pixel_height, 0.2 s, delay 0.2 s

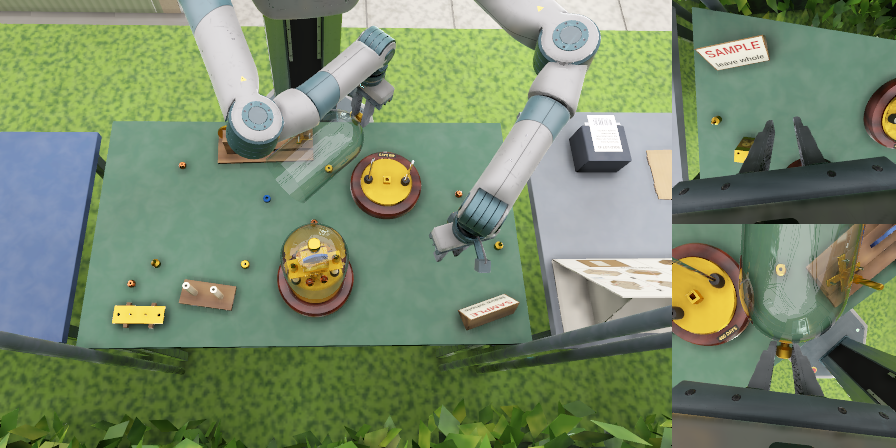R 98 1111 699, -5 100 -6, -70 0 71, 25. L 289 1062 311, 0 100 0, -96 0 -30, 33. Base. Camera 1189, 3 94 34, 100 -3 0

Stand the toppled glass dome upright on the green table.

R356113110516500484475 L446252128 B500500500
